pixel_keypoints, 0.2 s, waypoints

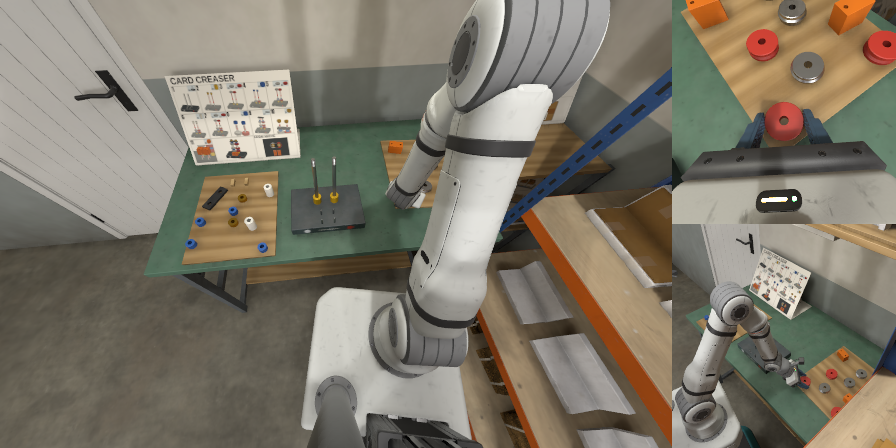R 247 -98 790, 32 -7 94, 87 42 -27, 55. Base. Camera 646, 0 -53 -85

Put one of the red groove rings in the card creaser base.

R567454500560452498578462502 B499500500
